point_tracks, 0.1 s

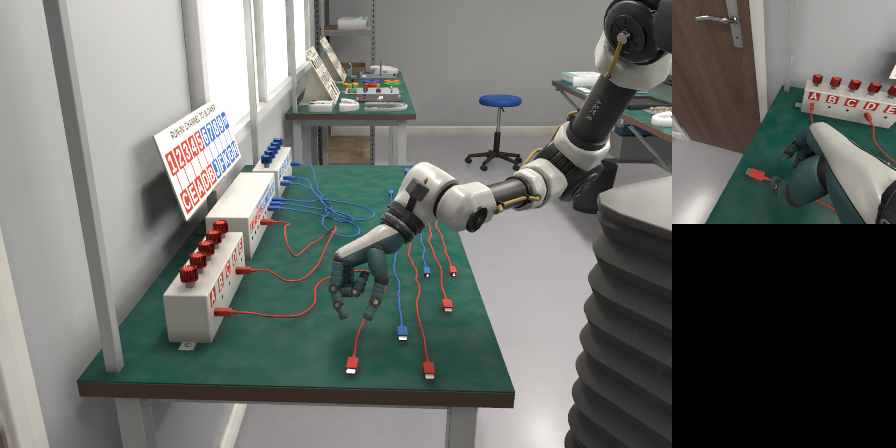R 30 131 906, -6 98 -20, -99 -3 12, 11, tips 15 28 124, 15 65 125, 6 43 74, -10 41 66, -21 40 59. Base. Camera 507, -1 -94 -35
0: (358.6, 231.6, 0.929)
1: (365.1, 310.4, 0.904)
2: (344.4, 309.4, 0.908)
3: (0.015, 0.028, 0.124)
4: (0.015, 0.065, 0.125)
5: (0.006, 0.043, 0.074)
6: (-0.010, 0.041, 0.066)
7: (-0.021, 0.040, 0.059)
base: (0.000, 0.000, 0.000)

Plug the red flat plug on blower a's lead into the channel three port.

0: (356.3, 247.7, 0.912)
1: (362.9, 328.5, 0.886)
2: (341.7, 327.4, 0.890)
4: (0.015, 0.066, 0.125)
5: (0.006, 0.043, 0.073)
